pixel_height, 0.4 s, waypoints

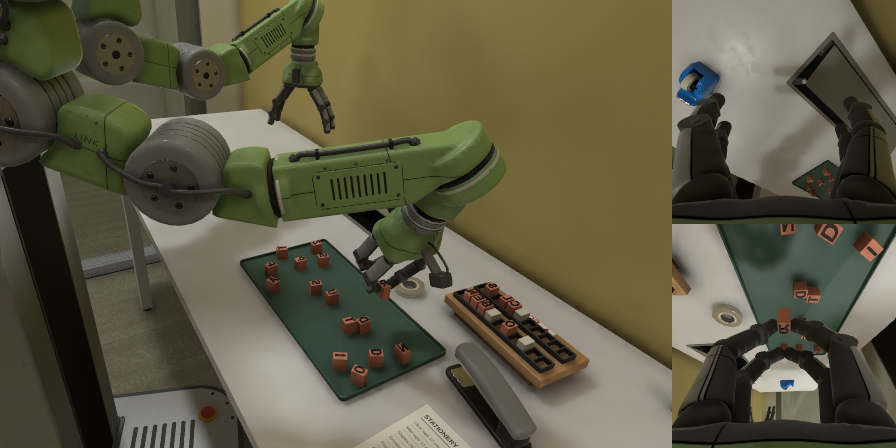R 90 403 588, -23 88 41, -88 -1 -48, 10, tips 18 -12 146, 18 14 146, -18 7 144, -18 -7 144. L -67 342 1150, 0 100 0, 95 0 -31, 126, tips 18 74 147, 18 -74 147, -18 -74 147, -18 74 147. Base. Camera 504, 3 48 88, 100 -6 0

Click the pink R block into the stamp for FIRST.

R459285101499583499490t500506498i500491497m500497499r500503499 L300121162
